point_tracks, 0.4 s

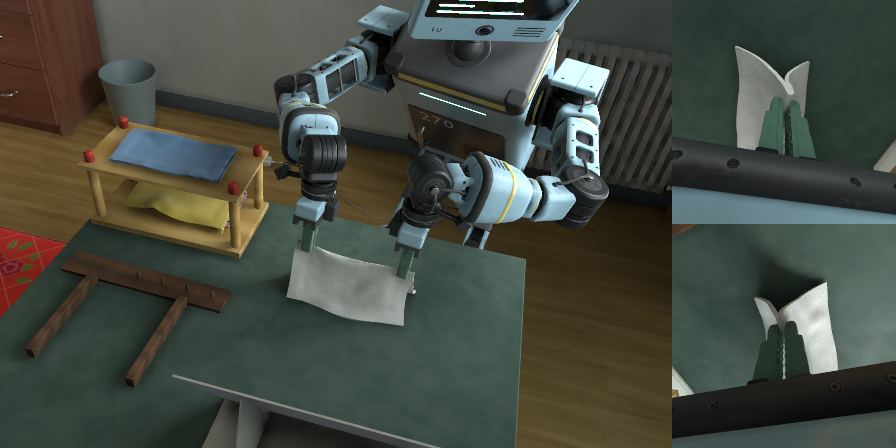R -56 41 1296, -16 82 54, 32 -48 82, 5. L 133 91 1258, -16 83 54, -32 48 -82, 5. Base. Camera 981, 7 -76 -65
0: (315.9, 192.6, 1.231)
1: (305.1, 246.1, 1.286)
2: (309.4, 240.0, 1.306)
10: (416.9, 218.5, 1.193)
11: (401.4, 272.5, 1.248)
12: (404.3, 265.8, 1.268)
base: (0.000, 0.000, 0.000)

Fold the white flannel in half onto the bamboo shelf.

0: (321.0, 160.3, 1.207)
1: (305.4, 218.3, 1.247)
2: (309.2, 215.0, 1.265)
10: (422.9, 189.0, 1.161)
11: (403.1, 248.3, 1.201)
12: (405.7, 244.6, 1.219)
